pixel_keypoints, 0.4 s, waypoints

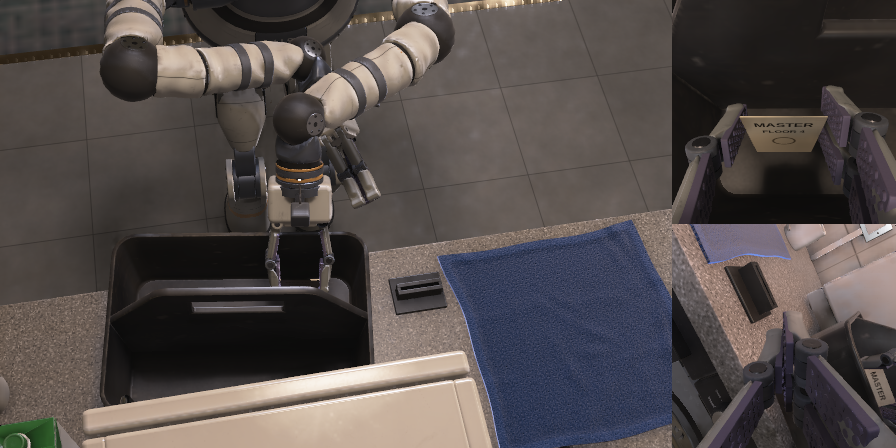R 42 -46 1378, 40 90 -16, -32 -2 -95, 0. L -50 79 1274, -1 93 37, -100 1 -5, 53. Camera 1286, 4 -46 -89

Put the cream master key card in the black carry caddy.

R496348500 L462483518438597523486597523
